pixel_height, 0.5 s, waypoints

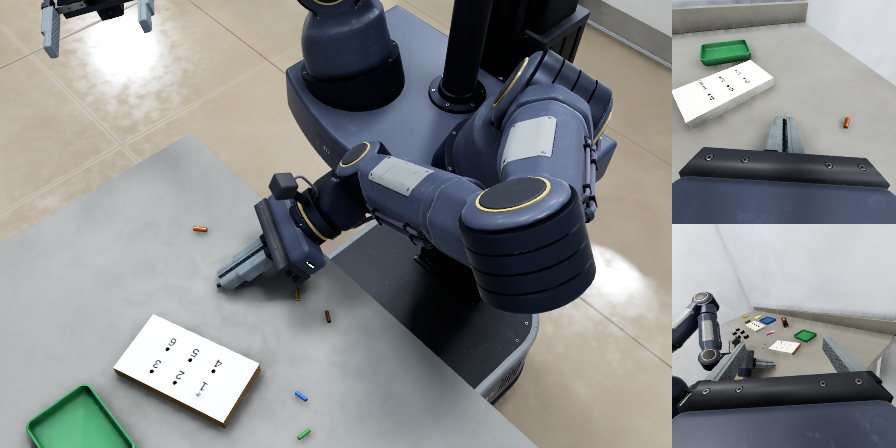R -292 550 720, 18 7 -98, -97 20 -16, 110. L -135 761 503, -80 51 -30, -32 4 95, 4. Camera 777, 0 79 61, 100 0 0

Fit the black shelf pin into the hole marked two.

R097032227500500500500 L224276035475531481496
